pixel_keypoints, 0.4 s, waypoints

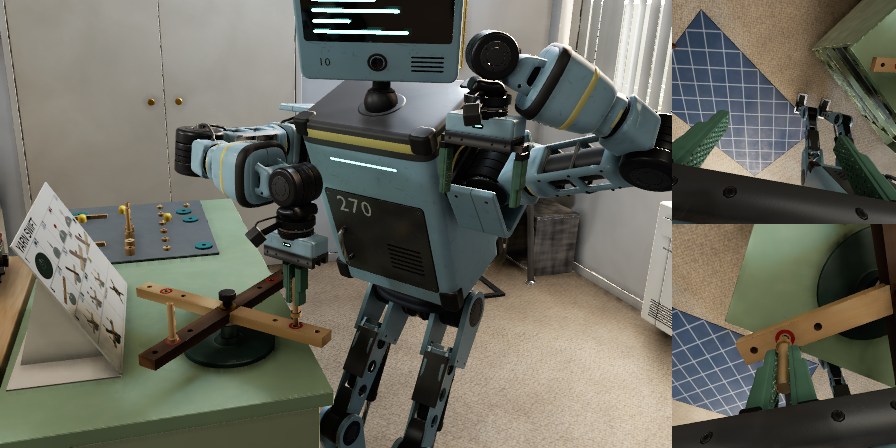R -73 131 1195, -2 95 31, -80 -20 56, 11. L 224 -50 1038, -2 95 32, -78 -21 59, 110. Base. Camera 643, 1 -95 -31

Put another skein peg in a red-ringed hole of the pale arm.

R459519503464615506456610500 L648336500
